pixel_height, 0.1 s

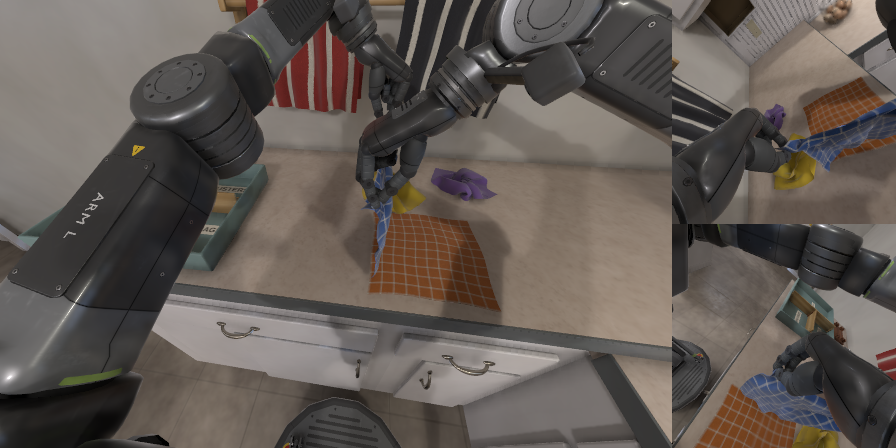R 68 202 269, 0 100 0, -99 0 14, 0, tips 19 48 121, 26 57 126, 6 51 123, -10 43 56, -22 42 51. L 99 167 480, 0 100 0, -100 0 0, 0, tips 11 -42 124, 17 -52 126, 6 -45 63, -10 -43 56, -22 -42 51. Base. Head 8 42. Camera 429, 0 70 72, 100 1 0

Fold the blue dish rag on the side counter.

R382195227t503531480i493476488m499485490r500500500l500500500 L383119262t507478491i503523489m500500500r500500500l501500500
